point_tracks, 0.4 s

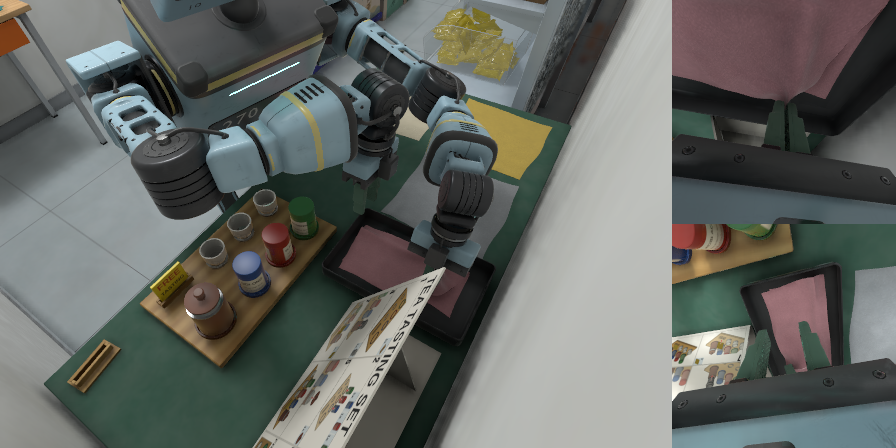R 56 -44 749, -4 71 70, 55 -57 61, 35. L 176 121 756, -16 82 54, 83 41 -38, 2. Base. Camera 729, -4 -62 -78
0: (371.5, 146.0, 0.664)
1: (357.0, 207.5, 0.732)
2: (371.9, 192.0, 0.766)
10: (446.6, 235.8, 0.691)
11: (432.0, 289.1, 0.752)
12: (421.4, 283.6, 0.760)
base: (0.000, 0.000, 0.000)

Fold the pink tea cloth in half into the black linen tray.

0: (371.5, 146.1, 0.665)
1: (357.0, 207.6, 0.732)
2: (371.8, 192.0, 0.766)
10: (450.5, 226.7, 0.687)
11: (434.9, 280.7, 0.749)
12: (425.3, 275.8, 0.756)
